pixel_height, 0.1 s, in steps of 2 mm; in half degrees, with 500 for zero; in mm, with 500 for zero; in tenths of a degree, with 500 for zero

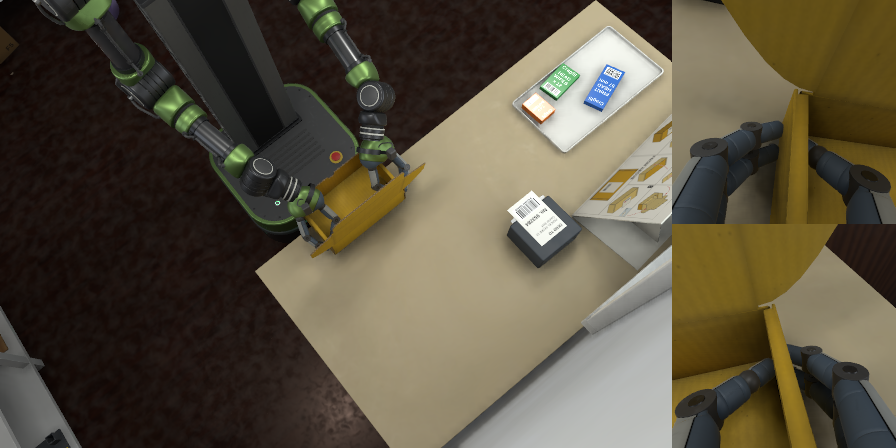R -236 1484 441, 37 56 -74, -88 -4 -47, 3, tips 0 -14 143, 12 5 146, -12 7 147. L -55 1483 574, 42 68 -60, -77 -8 -64, 6, tips 0 14 143, 12 -8 145, -12 -10 144. Base. Camera 2334, -13 94 31, 99 14 0

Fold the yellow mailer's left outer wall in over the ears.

R326241419501499500497t500516493i500484492m500483492 L397188424506499490494t500496499i500505497m500507497 B500500500
